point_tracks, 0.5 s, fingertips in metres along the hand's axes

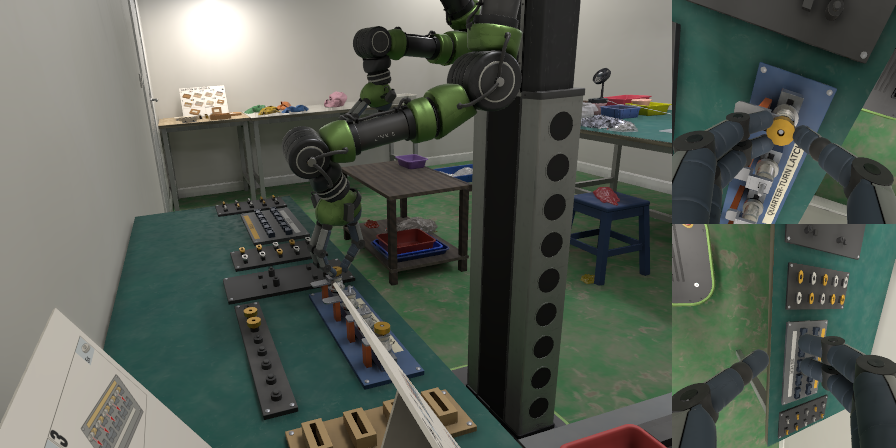R 63 -221 1293, -37 93 8, -81 -28 -52, 26, tips 0 -22 145, 12 21 147, -12 21 147. L 2 81 964, -3 95 30, 86 -13 49, 16, tips 0 16 145, 12 -18 146, -12 -16 146. Base. Camera 450, -6 -95 -31
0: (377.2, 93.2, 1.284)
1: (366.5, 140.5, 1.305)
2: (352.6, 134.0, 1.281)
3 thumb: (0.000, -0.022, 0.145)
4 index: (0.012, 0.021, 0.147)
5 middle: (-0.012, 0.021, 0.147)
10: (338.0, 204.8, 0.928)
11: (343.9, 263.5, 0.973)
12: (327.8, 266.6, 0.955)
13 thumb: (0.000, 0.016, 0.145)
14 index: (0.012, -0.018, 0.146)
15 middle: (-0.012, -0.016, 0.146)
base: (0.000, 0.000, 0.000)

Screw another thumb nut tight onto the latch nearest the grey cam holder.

0: (377.3, 93.2, 1.284)
1: (366.5, 140.5, 1.305)
2: (352.7, 133.9, 1.281)
4 index: (0.012, 0.020, 0.147)
10: (333.2, 205.4, 0.922)
11: (340.0, 266.6, 0.955)
12: (331.3, 264.2, 0.967)
13 thumb: (0.000, 0.009, 0.142)
14 index: (0.012, -0.013, 0.144)
15 middle: (-0.012, -0.011, 0.144)
